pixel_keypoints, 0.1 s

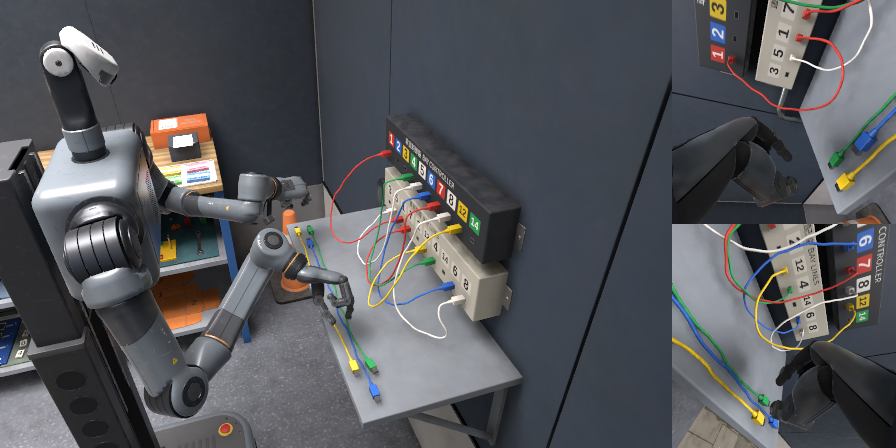R 9 207 1109, 30 95 -3, 95 -30 4, 11, tips 17 27 124, 25 65 125, 6 44 75, -13 40 67. L -117 -63 1465, -3 31 95, -91 39 -15, 11, tips 17 -27 123, 25 -65 125, 6 -44 75, -13 -40 67. Base. Camera 870, -4 -83 -55

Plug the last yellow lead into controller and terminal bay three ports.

R499587473505669470515666467t500500500i500500500m500500500r500500499 L463460519454487514466478519t500500500i500499500m500500500r500500500
